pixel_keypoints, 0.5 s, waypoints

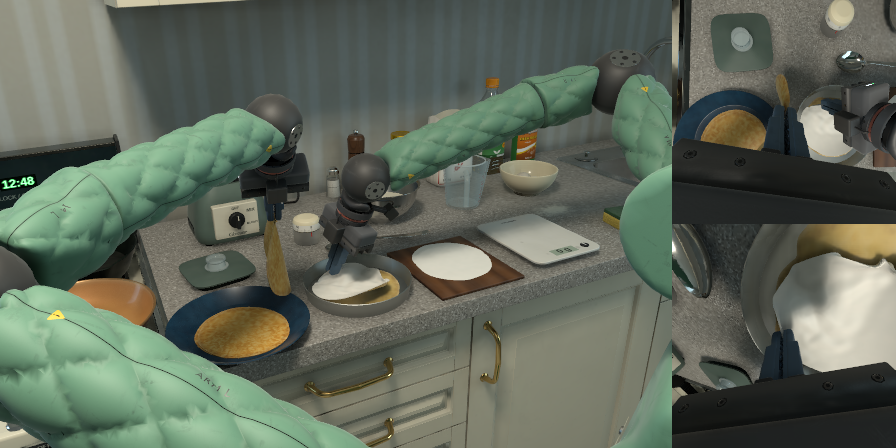R -5 84 1159, -28 80 53, 60 58 -56, 1. L -109 -20 1034, -8 61 79, 97 -12 19, 3. Base. Camera 561, -4 -92 -39

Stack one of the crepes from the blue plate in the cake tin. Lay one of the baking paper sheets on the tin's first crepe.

R514489500491554503502571496 L437411500445480500430482499 B500500500
